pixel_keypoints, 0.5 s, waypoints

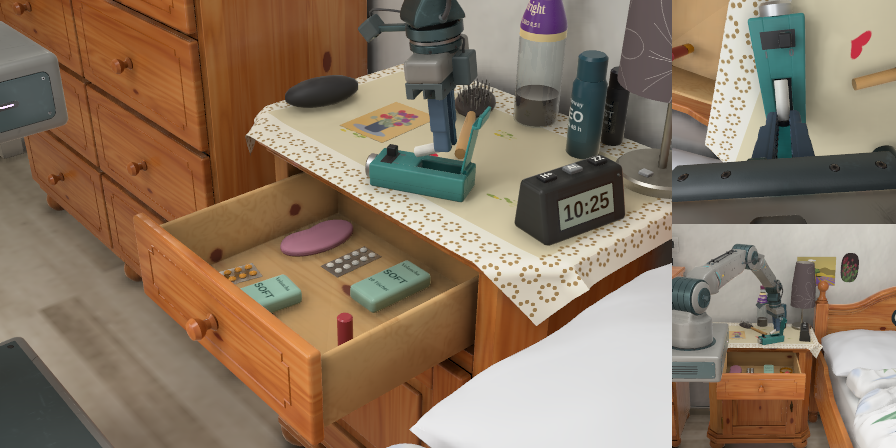R 139 -109 1179, 14 88 45, 41 -46 78, 12. Camera 734, -2 -86 -50

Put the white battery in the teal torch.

R606264508612402512616392504
